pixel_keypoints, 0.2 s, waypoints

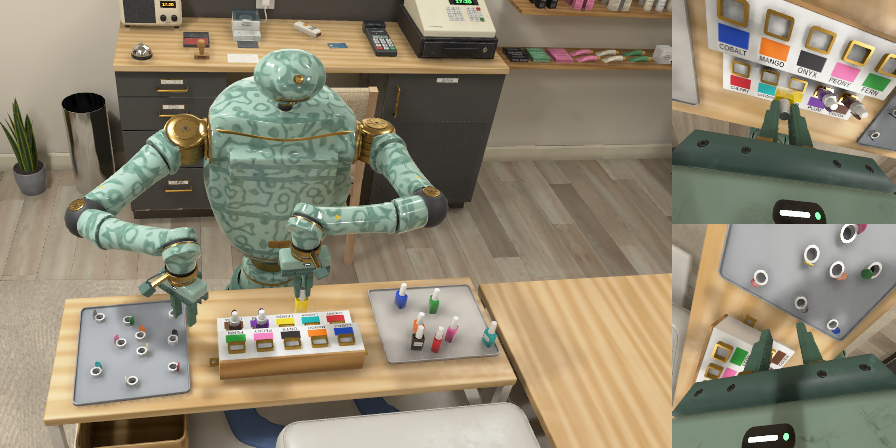R -346 210 1541, -9 78 62, -81 -41 41, 34. L -79 158 1588, -8 77 63, -97 7 -22, 14. Base. Camera 1268, 9 -78 -62

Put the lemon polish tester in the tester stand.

R327587496337653494323634498 L456558510450614510458613508 B500500500
